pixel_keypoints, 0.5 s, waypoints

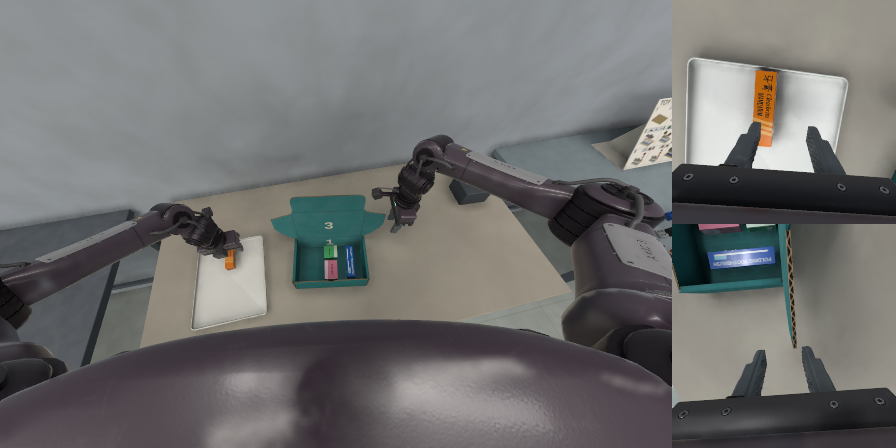R 186 -2 734, -7 52 85, -5 -85 52, 40. L -361 91 775, -5 34 94, 97 -22 13, 52. Base. Camera 791, 0 -52 -85

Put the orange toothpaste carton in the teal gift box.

R568464500 L371522518398533516377540516 B500500500
